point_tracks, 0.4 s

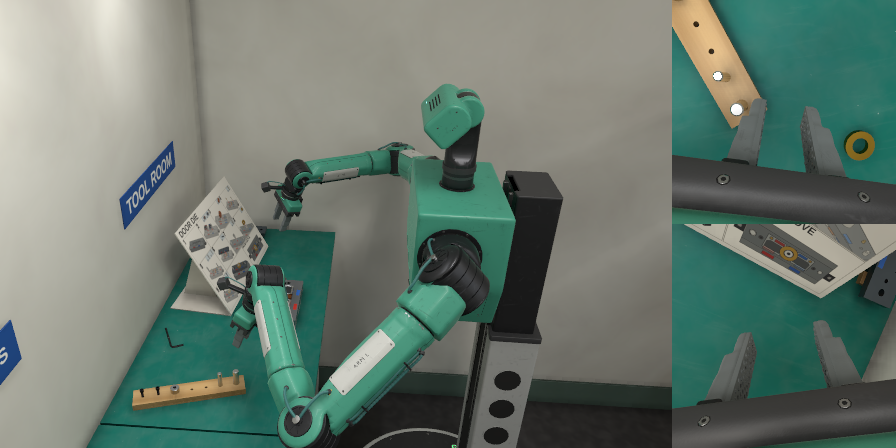R -189 -7 1979, -34 73 60, -43 -68 59, 48. L -237 286 1480, -36 75 56, 40 -42 82, 29. Base. Camera 1071, 3 -89 -46
0: (289.3, 193.9, 1.907)
1: (282.7, 228.0, 1.959)
2: (275.1, 214.2, 1.999)
10: (253.9, 304.8, 1.414)
11: (245.7, 331.3, 1.501)
12: (235.2, 342.7, 1.460)
base: (0.000, 0.000, 0.000)

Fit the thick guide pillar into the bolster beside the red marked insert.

0: (289.3, 194.0, 1.907)
1: (282.7, 228.0, 1.959)
2: (275.1, 214.2, 1.999)
10: (249.7, 326.9, 1.393)
11: (239.3, 353.2, 1.477)
12: (230.4, 365.9, 1.435)
